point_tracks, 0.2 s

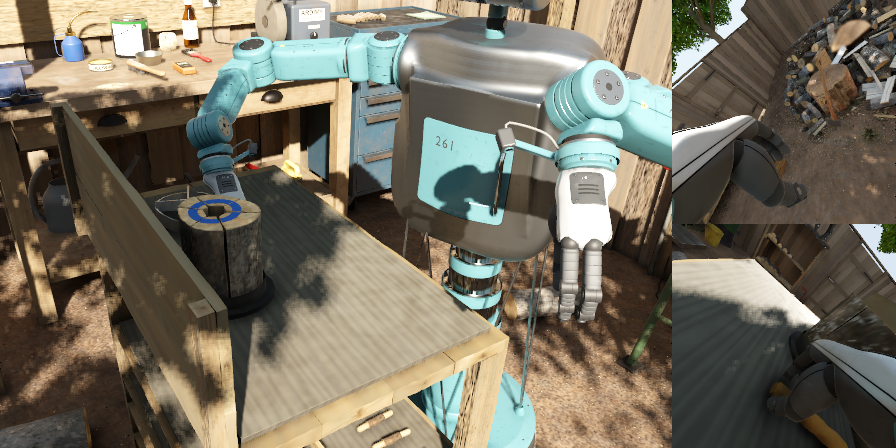R -196 33 1174, -2 88 48, 39 45 -80, 9, tips 15 31 125, 15 65 125, 6 43 71. L 254 78 659, 2 91 41, 16 -41 90, 47, tips 16 -15 125, 21 -78 126, 4 -78 126. Base. Camera 620, 2 -88 -48
0: (232.1, 184.7, 1.117)
1: (233.8, 236.5, 1.186)
2: (237.5, 243.4, 1.163)
3: (0.015, 0.031, 0.125)
4: (0.015, 0.065, 0.125)
5: (0.006, 0.043, 0.071)
10: (580.5, 192.2, 0.610)
11: (559.4, 278.5, 0.689)
12: (570.5, 309.7, 0.629)
13: (0.016, -0.015, 0.125)
14: (0.021, -0.078, 0.126)
15: (0.004, -0.078, 0.126)
base: (0.000, 0.000, 0.000)

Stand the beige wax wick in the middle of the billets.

0: (236.6, 172.9, 1.108)
1: (237.5, 227.1, 1.173)
2: (240.2, 231.7, 1.157)
3: (0.015, 0.034, 0.124)
4: (0.016, 0.062, 0.125)
10: (580.5, 192.2, 0.610)
11: (559.4, 278.5, 0.689)
12: (570.5, 309.8, 0.629)
14: (0.021, -0.079, 0.126)
